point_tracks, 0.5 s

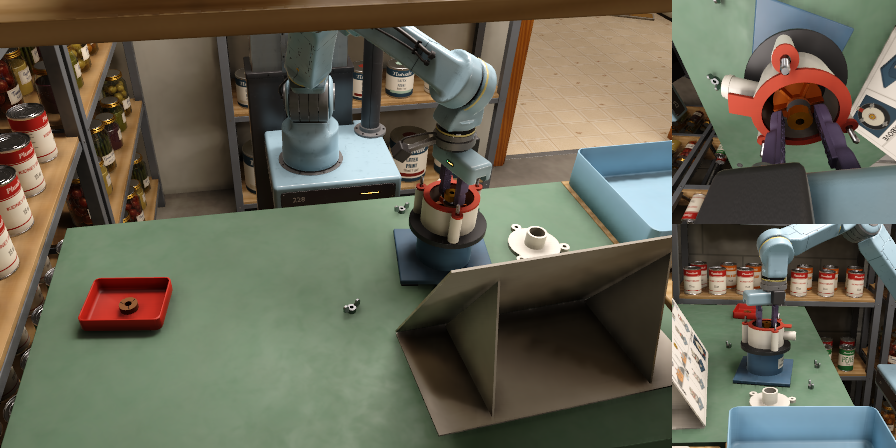R 191 -62 1028, -1 80 60, 46 54 -70, 31. Base. Camera 721, 1 -79 -61
0: (455.0, 124.6, 0.955)
1: (437.1, 179.9, 1.045)
2: (454.6, 194.4, 1.010)
base: (0.000, 0.000, 0.000)

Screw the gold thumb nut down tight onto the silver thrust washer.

0: (453.5, 127.2, 0.948)
1: (438.4, 188.7, 1.023)
2: (449.9, 191.3, 1.018)
